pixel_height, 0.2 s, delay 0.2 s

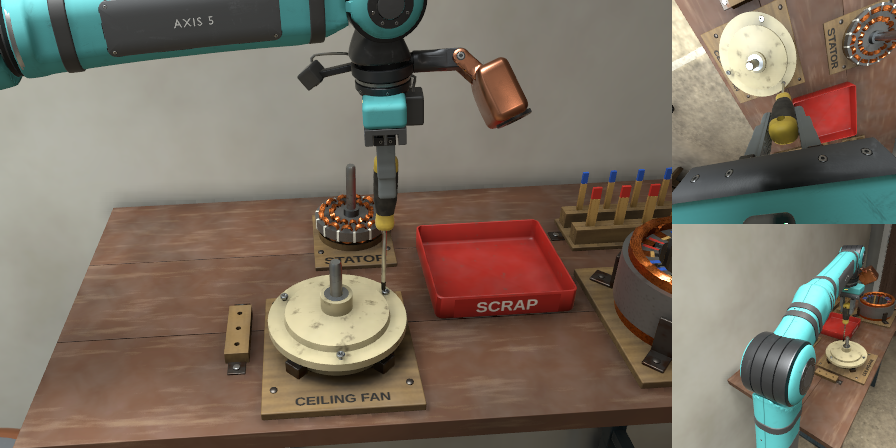R 52 407 741, 5 100 0, 4 0 100, 31. Camera 639, -1 53 84, 100 3 0

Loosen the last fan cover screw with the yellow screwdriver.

R386178233499622500491
